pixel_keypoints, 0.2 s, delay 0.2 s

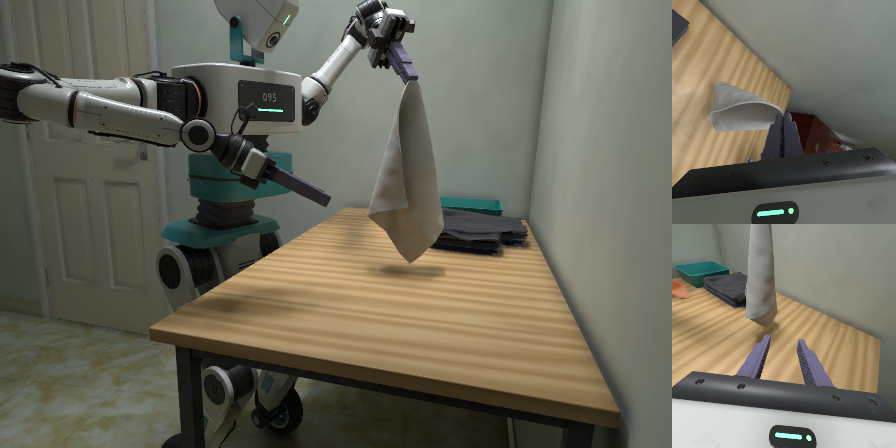R -32 -55 901, 85 42 32, 24 22 -94, 50. L 164 -324 990, 30 81 -51, 29 -59 -76, 3. Base. Camera 1120, 2 -98 -22

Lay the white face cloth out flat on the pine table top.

R431419500481454503489462505 L554233503575273499569289504 B500500500
